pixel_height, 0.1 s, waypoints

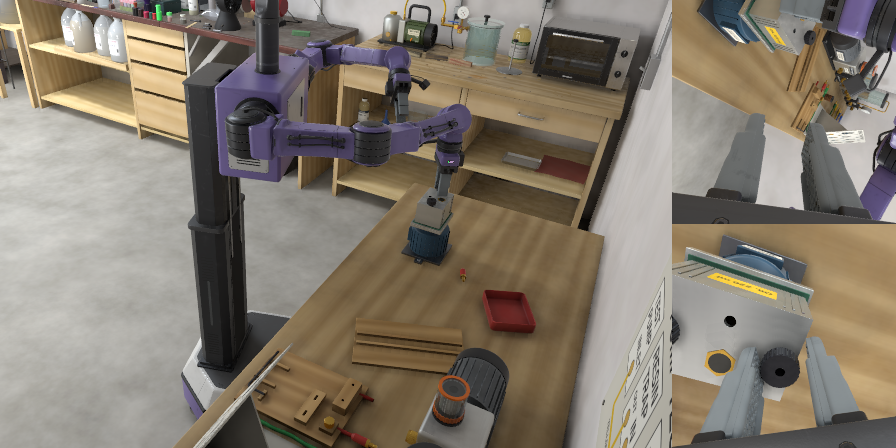R 348 743 1408, 0 100 0, -2 0 100, 34. L 237 603 1600, 5 57 -82, 5 -82 -57, 30. Base. Camera 934, 3 53 85, 100 -6 0

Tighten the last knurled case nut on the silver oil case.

R440187191500501500483 L401115331501501501500 B500500500
